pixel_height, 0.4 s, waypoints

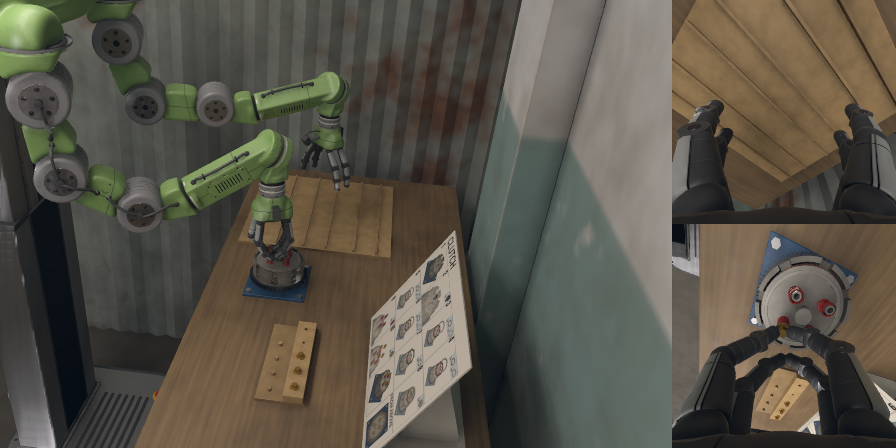R -84 874 1316, 3 100 -9, 95 0 30, 6, tips 19 -12 145, 18 10 146, -18 7 146, -18 -4 146. L 35 854 1700, 0 100 0, -64 0 77, 126, tips 18 76 146, 18 -76 146, -18 -71 147, -18 72 147. Base. Camera 975, 4 51 86, 100 -8 0

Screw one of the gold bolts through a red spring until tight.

R268252101500546500494t500506498i500488495m500489495r500513494 L324173122500500500500t500500500i500499499m500500500r500500500 B500500500
